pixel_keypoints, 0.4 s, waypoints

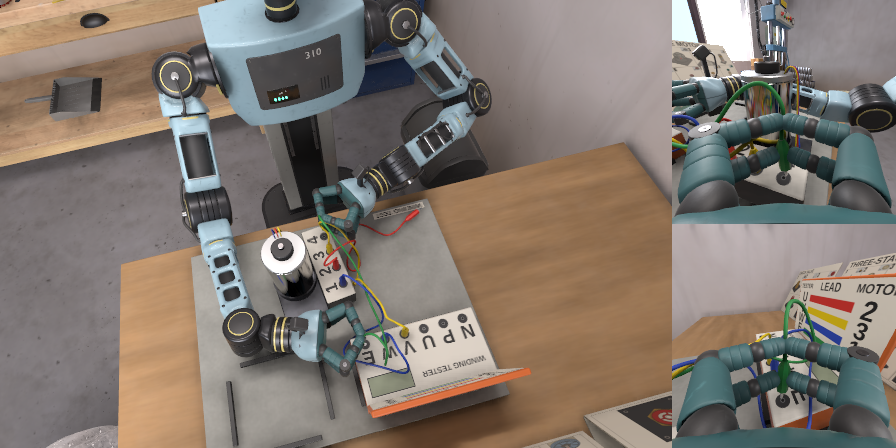R 59 196 708, 100 2 -9, -6 88 -47, 0, tips 19 -5 109, 19 7 109, -19 10 106, -19 -11 107. L -38 2 819, -78 57 -25, -62 -67 41, 0, tips 19 5 109, 19 -7 109, -19 -11 107, -19 11 107. Base. Camera 848, -7 -47 -88

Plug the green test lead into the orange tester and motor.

R466663507534658506534675505t500512488i500482483m500486488r500516486 L525451504476496504482506503t500488489i500518483m500516487r500484487 B500500500
